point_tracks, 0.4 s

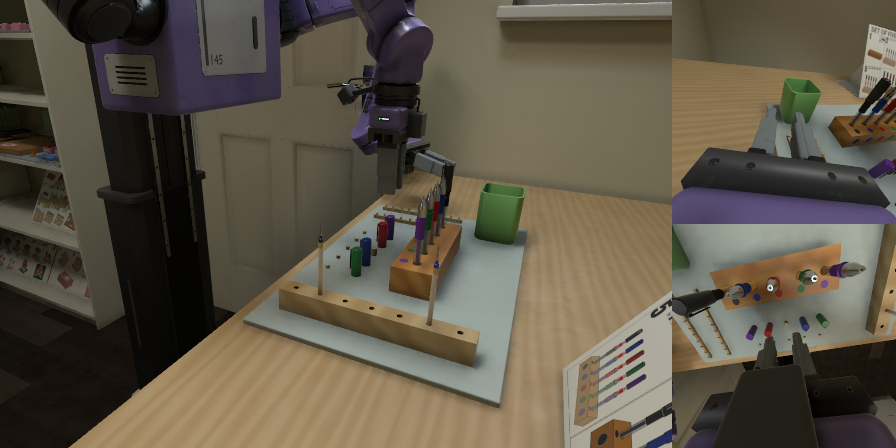R 87 -66 686, -2 93 37, -43 33 -84, 25. L 233 -118 908, 72 45 -52, -67 27 -70, 24. Base. Camera 333, 2 -93 -37
0: (394.3, 105.5, 0.641)
1: (393.5, 178.9, 0.705)
2: (384.5, 185.9, 0.667)
10: (398.9, 147.5, 0.971)
11: (439.0, 169.3, 0.893)
12: (449.1, 165.7, 0.924)
base: (0.000, 0.000, 0.000)

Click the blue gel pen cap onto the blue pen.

0: (370.5, 147.6, 0.635)
1: (371.4, 217.9, 0.698)
2: (361.0, 227.1, 0.660)
10: (398.9, 147.5, 0.971)
11: (439.1, 169.3, 0.893)
12: (449.1, 165.7, 0.924)
